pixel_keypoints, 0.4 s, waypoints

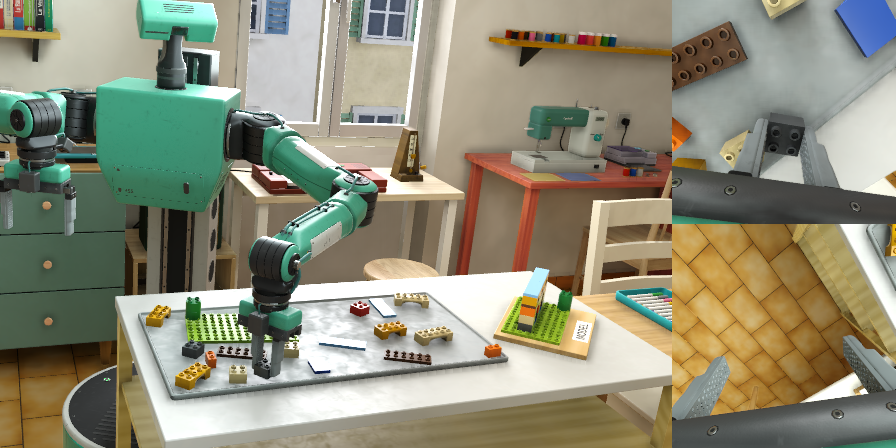R -573 2 1562, -9 95 29, 99 11 -6, 110. L -128 260 1491, -9 95 29, 84 23 -49, 31. Base. Camera 1514, 9 -95 -29

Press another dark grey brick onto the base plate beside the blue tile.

R203410500 L428565521428657525421651517 B500500500
